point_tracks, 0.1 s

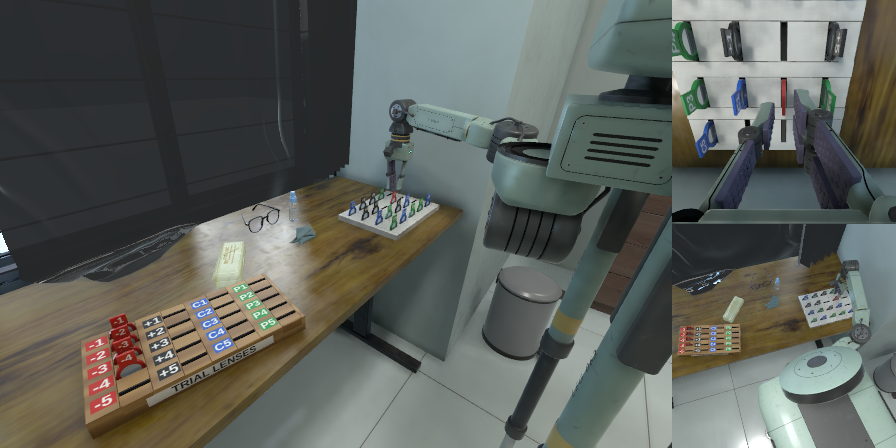R 210 -142 1109, -2 90 44, -77 -30 56, 18. Base. Camera 451, 2 -90 -44
0: (398.0, 148.9, 1.055)
1: (399.1, 184.1, 1.098)
2: (389.6, 181.7, 1.119)
base: (0.000, 0.000, 0.000)

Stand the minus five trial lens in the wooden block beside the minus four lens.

0: (397.8, 151.0, 1.058)
1: (398.8, 186.0, 1.101)
2: (389.4, 183.5, 1.122)
